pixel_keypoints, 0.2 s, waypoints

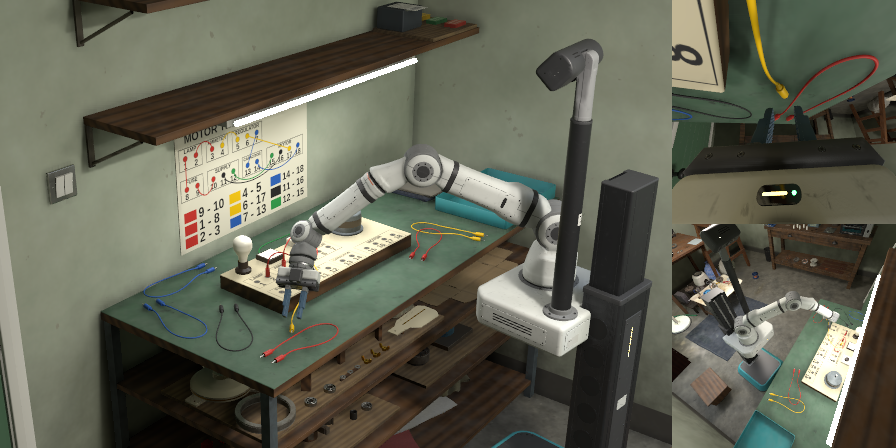R -117 239 2659, -16 93 -33, 98 9 -20, 29. Base. Camera 1337, 1 -92 -40

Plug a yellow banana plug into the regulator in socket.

R463572501446633502465636501
